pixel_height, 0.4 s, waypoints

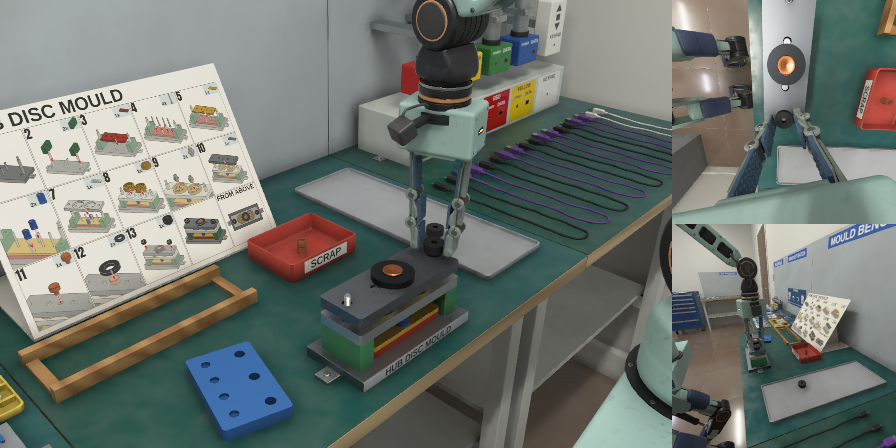R 130 437 802, 0 100 -1, -88 0 47, 33. Base. Camera 561, 0 46 89, 100 0 0

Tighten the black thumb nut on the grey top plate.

R434234124500496500485 B500500500
